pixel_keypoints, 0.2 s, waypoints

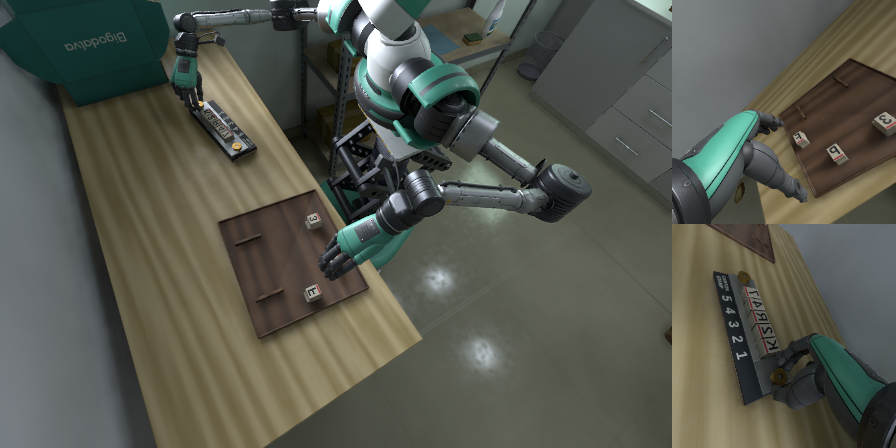R -453 -398 1036, -9 50 86, -9 86 -51, 31, tips 15 24 125, 24 70 125, 7 69 125, -10 40 66, -21 39 60. L 27 63 673, -9 49 87, 91 -30 27, 96, tips 15 12 123, 21 -106 124, 4 -106 125, -13 -107 122, -28 -104 102. Base. Camera 786, 9 -49 -86

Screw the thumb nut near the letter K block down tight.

R351268501365313499361325504t500505500i499497500m500497501r500500500l500500500 L520502501535529501487556500 B500500500
